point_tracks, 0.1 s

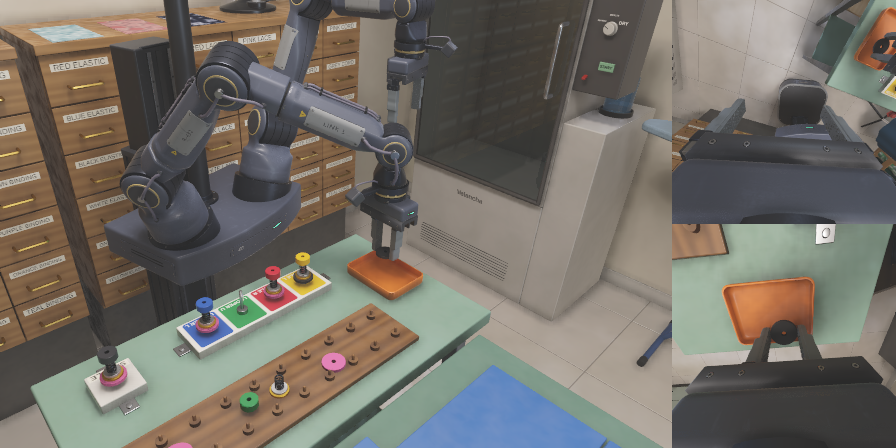R 101 50 1045, -2 86 51, -66 -39 64, 38. L 156 -259 1171, -1 86 51, -54 42 -73, 110. Base. Camera 624, 1 -86 -50
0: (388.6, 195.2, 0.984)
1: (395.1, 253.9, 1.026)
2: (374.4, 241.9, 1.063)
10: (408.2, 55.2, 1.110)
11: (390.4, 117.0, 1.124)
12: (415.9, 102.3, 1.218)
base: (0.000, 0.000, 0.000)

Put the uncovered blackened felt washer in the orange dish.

0: (388.1, 199.6, 0.990)
1: (393.5, 257.1, 1.034)
2: (375.2, 246.5, 1.067)
10: (408.1, 55.2, 1.110)
11: (390.3, 117.0, 1.124)
12: (415.8, 102.2, 1.218)
